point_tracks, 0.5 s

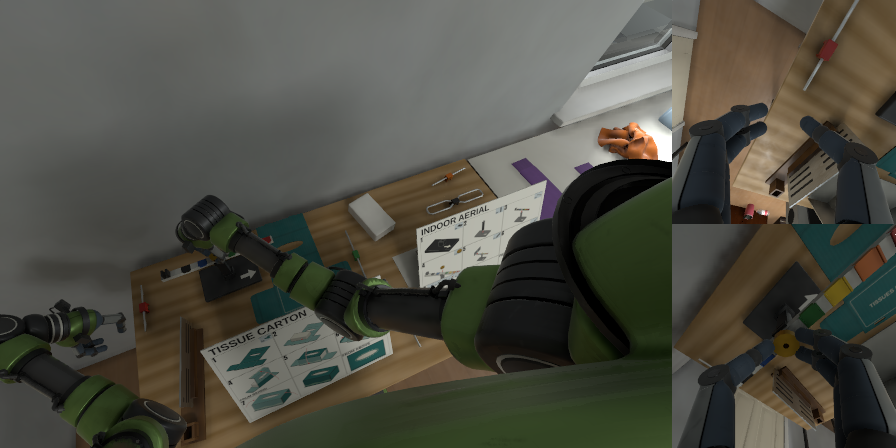R -339 83 845, 0 51 86, 96 24 -14, 22, tips 0 -19 145, 12 20 146, -12 19 146. L -573 286 777, 0 50 86, 72 -60 35, 36, tips 0 27 145, 12 -26 146, -12 -26 146. Base. Camera 1708, 0 -50 -86
0: (195.1, 232.4, 0.741)
1: (205.3, 251.4, 0.848)
2: (219.0, 255.2, 0.842)
3: (0.000, -0.019, 0.145)
4: (0.012, 0.020, 0.146)
5: (-0.012, 0.019, 0.146)
10: (74.3, 325.6, 0.674)
11: (119.7, 327.8, 0.787)
12: (98.3, 343.8, 0.768)
13: (0.000, 0.027, 0.145)
14: (0.012, -0.026, 0.146)
15: (-0.012, -0.026, 0.146)
base: (0.000, 0.000, 0.000)

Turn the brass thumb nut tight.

0: (194.0, 232.4, 0.737)
1: (202.8, 256.8, 0.836)
2: (220.1, 249.2, 0.847)
3: (0.000, -0.022, 0.145)
4: (0.012, 0.024, 0.146)
5: (-0.012, 0.023, 0.146)
10: (74.4, 325.4, 0.674)
11: (119.8, 327.7, 0.787)
12: (98.3, 343.7, 0.768)
